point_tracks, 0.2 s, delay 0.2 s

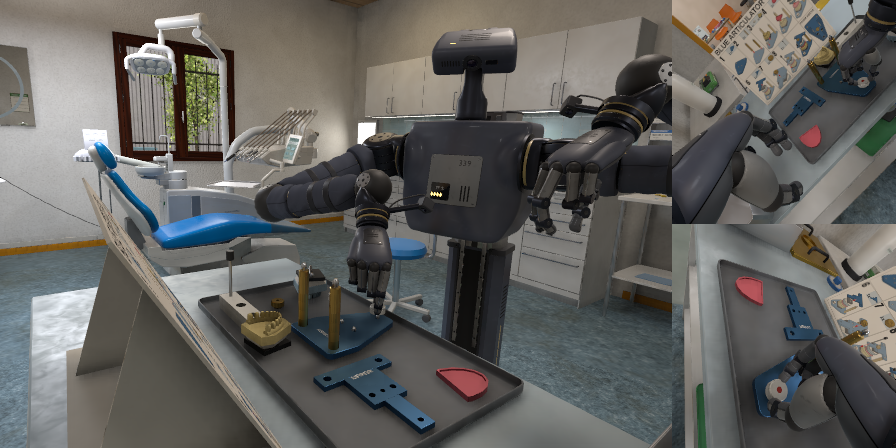R 74 142 735, -3 98 20, -8 20 -98, 12, tips 16 28 124, 15 65 125, 7 45 63, -10 42 56, -22 41 51. L 316 -1 577, -4 98 20, 94 -4 35, 40, tips 15 -19 125, 24 -74 125, 6 -75 125, -9 -40 66, -22 -39 59. Camera 330, 3 -98 -20
0: (379.8, 237.2, 0.711)
1: (376.2, 299.0, 0.751)
2: (376.6, 306.0, 0.719)
3: (0.016, 0.028, 0.124)
4: (0.015, 0.065, 0.125)
5: (0.007, 0.045, 0.063)
6: (-0.010, 0.042, 0.056)
7: (-0.022, 0.041, 0.051)
10: (572.8, 134.8, 0.553)
11: (575.7, 221.4, 0.587)
12: (543.9, 222.9, 0.566)
13: (0.015, -0.019, 0.125)
14: (0.024, -0.074, 0.125)
15: (0.006, -0.075, 0.125)
16: (-0.009, -0.040, 0.066)
17: (-0.022, -0.039, 0.059)

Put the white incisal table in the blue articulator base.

0: (379.4, 245.1, 0.713)
1: (376.0, 307.7, 0.747)
2: (376.2, 312.2, 0.727)
3: (0.017, 0.042, 0.121)
4: (0.017, 0.053, 0.122)
7: (-0.021, 0.041, 0.052)
10: (572.6, 134.7, 0.553)
11: (575.4, 221.4, 0.587)
12: (543.9, 222.9, 0.566)
15: (0.006, -0.074, 0.126)
